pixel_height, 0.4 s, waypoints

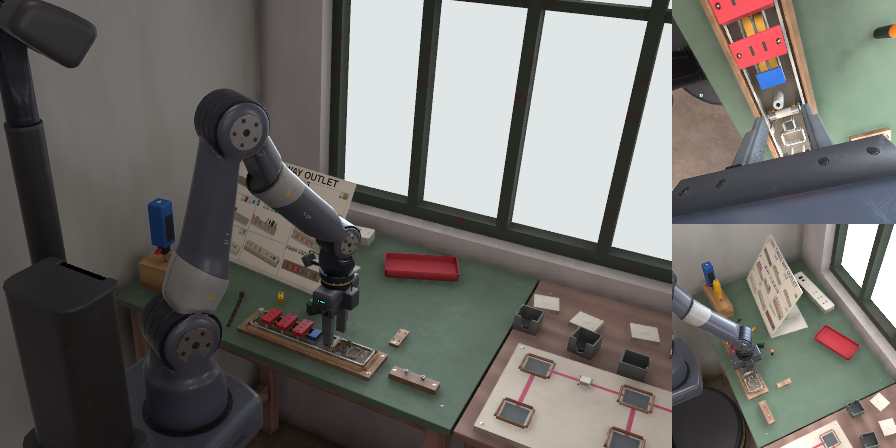R 20 829 1155, 0 100 0, 51 0 86, 43. Base. Camera 882, 1 45 89, 100 -3 0

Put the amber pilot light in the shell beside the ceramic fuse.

R339302080500499500486
